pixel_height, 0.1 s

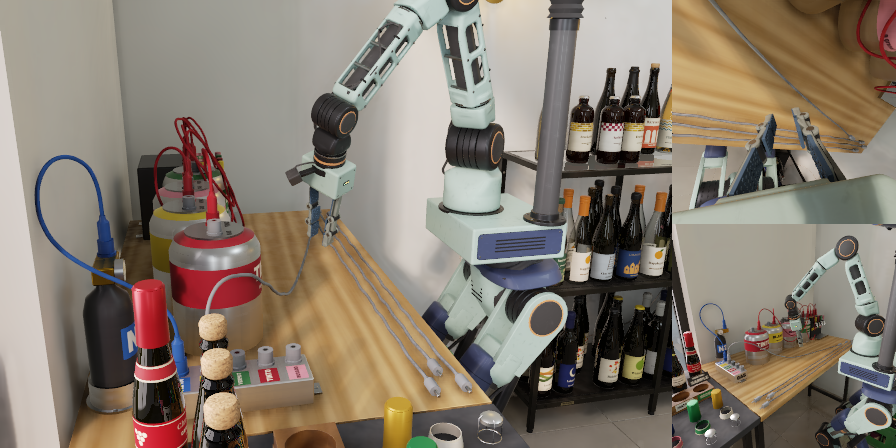R -31 413 1297, -10 93 36, -76 -31 58, 31. Base. Camera 551, 0 29 96, 100 0 0

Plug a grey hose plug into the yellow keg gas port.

R318224132511491490500 B500500500
